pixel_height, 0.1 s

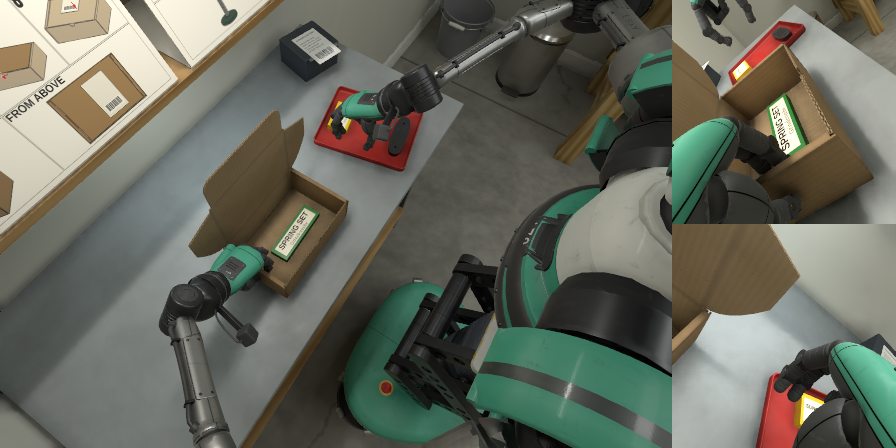R 70 691 539, -1 100 0, -85 -1 52, 50, tips 15 14 124, 24 79 126, 6 79 125, -10 40 66, -21 39 60. L -122 767 251, 9 98 17, -51 19 -84, 5, tips 15 -40 124, 24 -60 125, 5 -60 124, -10 -43 56, -22 -42 50. Base. Camera 814, 4 90 43, 100 -5 0

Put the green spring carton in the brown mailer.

R362131122500497499501t500500500i500500500m500500500r500499500l501500500 L258274047500500500495t502485494i499508497m500507497r500500500l500500500
